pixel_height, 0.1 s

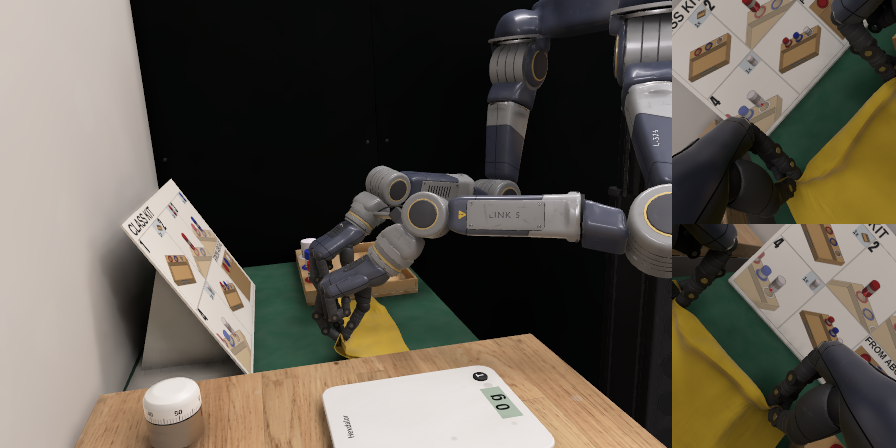R -40 374 952, -15 99 -2, -91 -15 -39, 0, tips 15 33 124, 24 45 124, 7 46 124, -10 43 56, -22 41 51. L -18 375 782, -15 99 -2, 98 15 -13, 0, tips 14 -40 123, 25 -47 125, 6 -55 123, -10 -43 56, -22 -41 51. Base. Camera 422, -2 24 97, 100 7 0

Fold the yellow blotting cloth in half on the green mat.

R319301030500500502500t502518494i497495498m498494496r500500500l500500500 L329342029500500502500t503487495i496509497m500501499r500500500l500500500
